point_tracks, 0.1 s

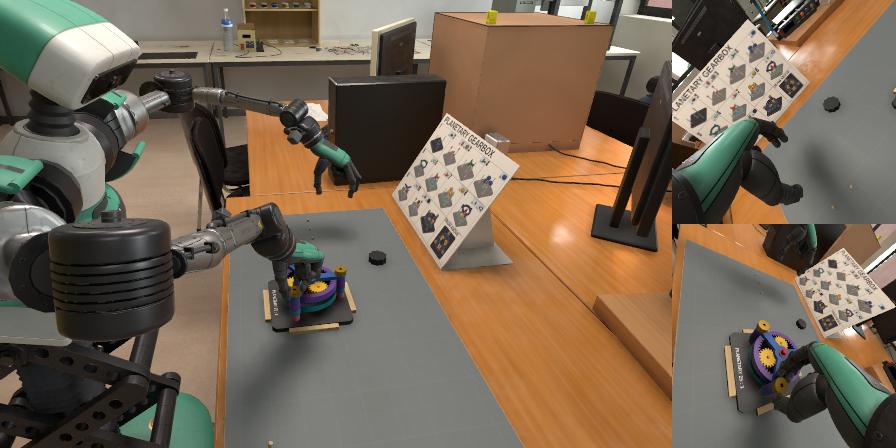R -81 124 900, -2 88 48, 52 -40 75, 21, tips 14 28 123, 23 65 125, 6 64 124, -10 43 56, -22 42 51. L -2 -86 1211, -1 87 49, -99 -6 9, 67, tips 15 -6 124, 24 -88 125, 6 -87 125, -10 -40 66, -21 -39 60. Base. Camera 1377, 2 -87 -49
0: (291.3, 233.6, 0.842)
1: (286.7, 292.8, 0.884)
2: (299.3, 282.0, 0.915)
3: (0.014, 0.028, 0.123)
4: (0.023, 0.065, 0.125)
5: (0.006, 0.064, 0.124)
6: (-0.010, 0.043, 0.056)
7: (-0.022, 0.042, 0.051)
10: (334.6, 145.9, 1.152)
11: (317.6, 188.9, 1.214)
12: (350.7, 190.8, 1.207)
13: (0.015, -0.006, 0.124)
14: (0.024, -0.088, 0.125)
15: (0.006, -0.087, 0.125)
16: (-0.010, -0.040, 0.066)
17: (-0.021, -0.039, 0.060)
base: (0.000, 0.000, 0.000)

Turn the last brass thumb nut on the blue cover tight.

0: (292.2, 233.4, 0.842)
1: (290.4, 293.4, 0.882)
2: (297.4, 280.8, 0.918)
3: (0.015, 0.029, 0.124)
4: (0.023, 0.063, 0.125)
5: (0.006, 0.065, 0.124)
6: (-0.010, 0.041, 0.063)
7: (-0.021, 0.040, 0.057)
10: (334.6, 146.4, 1.153)
11: (317.6, 189.4, 1.215)
12: (350.6, 191.3, 1.207)
14: (0.024, -0.087, 0.125)
